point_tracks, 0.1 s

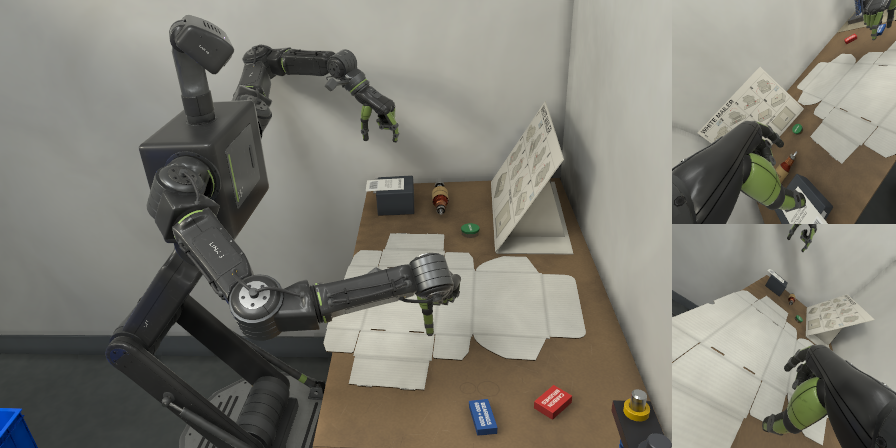R 194 179 1241, 13 80 59, 22 -60 76, 49, tips 15 2 125, 15 90 124, 6 43 75, -10 40 66, -22 39 60. L 123 -238 1686, 12 88 46, -87 -13 47, 49, tips 15 -2 125, 15 -90 124, 6 -43 75, -10 -40 66, -22 -39 60. Base. Camera 884, -11 -87 -48
0: (428.7, 266.8, 1.171)
1: (429.4, 324.1, 1.215)
2: (433.0, 299.6, 1.268)
3: (0.015, 0.002, 0.125)
4: (0.015, 0.090, 0.124)
5: (0.006, 0.043, 0.075)
6: (-0.010, 0.040, 0.066)
7: (-0.022, 0.039, 0.060)
10: (375.9, 93.4, 1.631)
11: (368.4, 135.4, 1.702)
12: (391.2, 137.0, 1.669)
13: (0.015, -0.002, 0.125)
14: (0.015, -0.090, 0.124)
15: (0.006, -0.043, 0.075)
16: (-0.010, -0.040, 0.066)
17: (-0.022, -0.039, 0.060)
base: (0.000, 0.000, 0.000)

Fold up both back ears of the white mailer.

0: (430.4, 269.8, 1.173)
1: (431.4, 325.2, 1.221)
2: (434.4, 303.9, 1.267)
3: (0.015, 0.007, 0.121)
4: (0.016, 0.077, 0.108)
10: (383.5, 102.0, 1.617)
11: (378.1, 143.8, 1.688)
12: (396.5, 146.4, 1.652)
13: (0.015, -0.007, 0.121)
14: (0.016, -0.077, 0.108)
16: (-0.010, -0.040, 0.067)
17: (-0.021, -0.039, 0.060)
